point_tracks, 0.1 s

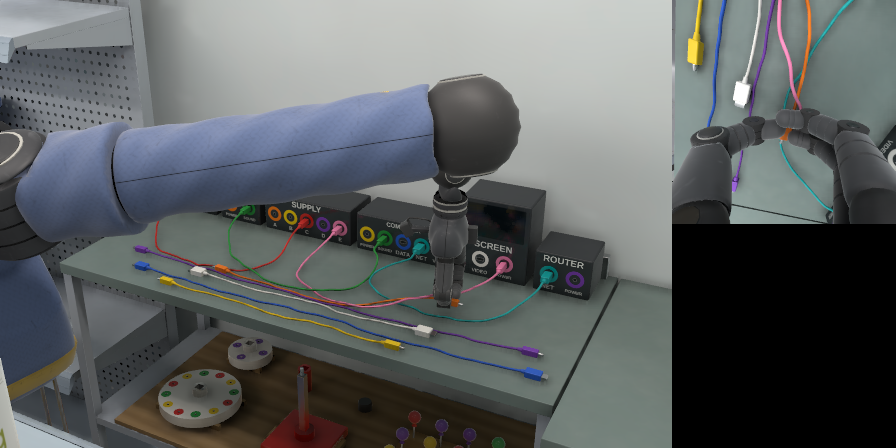R 201 139 1546, 2 90 43, 23 -43 88, 0, tips 0 -10 158, 15 0 155, -15 16 165. Base. Camera 824, -2 -91 -42
0: (447.5, 240.5, 1.494)
1: (444.3, 301.8, 1.537)
2: (445.6, 296.2, 1.555)
3: (0.000, -0.010, 0.158)
4: (0.015, 0.000, 0.155)
5: (-0.015, 0.016, 0.165)
base: (0.000, 0.000, 0.000)

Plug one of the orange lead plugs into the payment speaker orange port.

0: (444.2, 235.4, 1.528)
1: (441.2, 295.6, 1.571)
2: (442.5, 290.2, 1.589)
3: (0.000, 0.011, 0.142)
4: (0.015, -0.008, 0.150)
5: (-0.015, -0.013, 0.146)
base: (0.000, 0.000, -0.001)
